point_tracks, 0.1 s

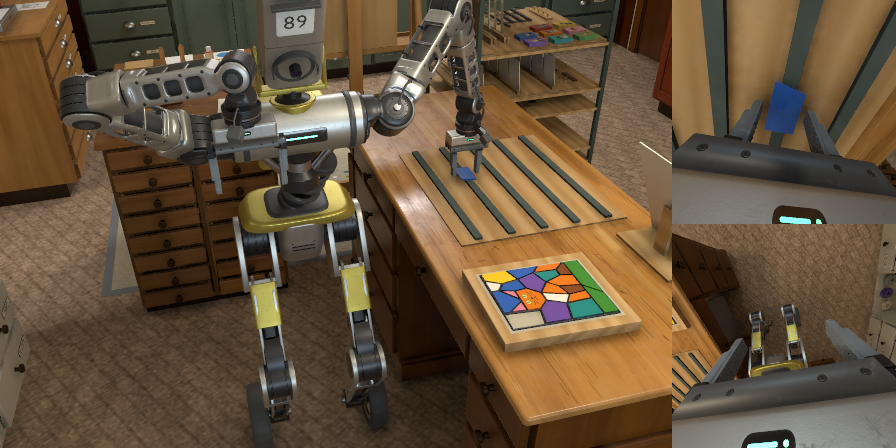R -156 -79 1213, 5 84 54, -98 16 -16, 110. L 370 -154 1883, 5 84 54, -98 16 -15, 58. Base. Camera 931, -5 -84 -54
0: (242.1, 120.2, 1.148)
1: (285.1, 175.2, 1.223)
2: (214.9, 185.6, 1.203)
10: (466.8, 130.7, 1.818)
11: (451.3, 171.1, 1.877)
12: (477.3, 167.1, 1.889)
base: (0.000, 0.000, 0.000)

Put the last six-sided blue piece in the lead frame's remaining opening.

0: (242.2, 120.1, 1.148)
1: (285.1, 175.2, 1.223)
2: (214.9, 185.6, 1.203)
10: (466.8, 130.7, 1.818)
11: (454.7, 170.5, 1.878)
12: (474.0, 167.6, 1.887)
